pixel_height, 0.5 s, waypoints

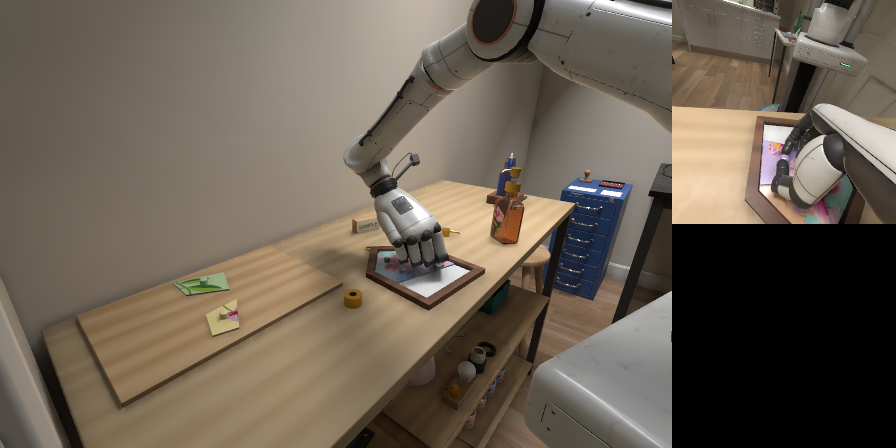R 214 382 718, 33 94 11, 33 0 -94, 1, tips 25 49 154, 26 81 156, 9 62 96, -14 59 85, -30 58 77. Base. Camera 387, 0 36 93, 100 1 0

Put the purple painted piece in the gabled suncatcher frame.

R429258018500500500507t500493500i499508500m500500503r500499502l500499502 B501500500
